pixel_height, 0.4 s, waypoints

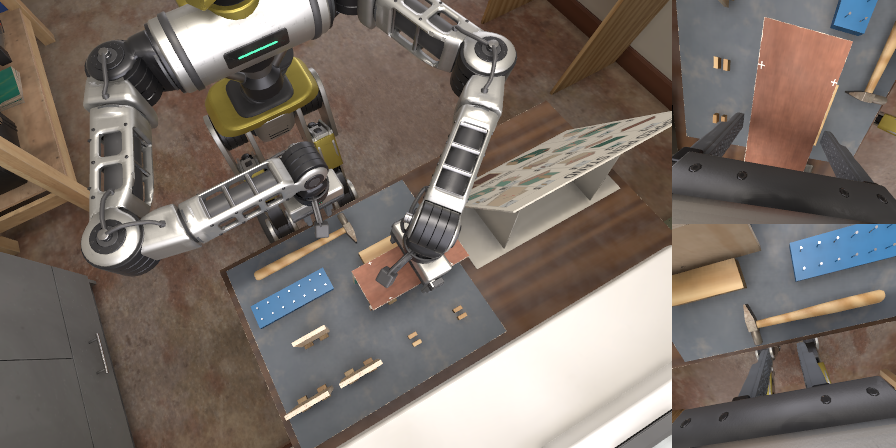R -80 686 274, -1 100 0, -88 -1 -47, 36. L 109 677 164, -1 100 0, -47 -1 88, 104. Base. Camera 806, -6 94 34, 100 6 0

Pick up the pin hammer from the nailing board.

R339210079500500499500 L413255182499498499500 B500500500
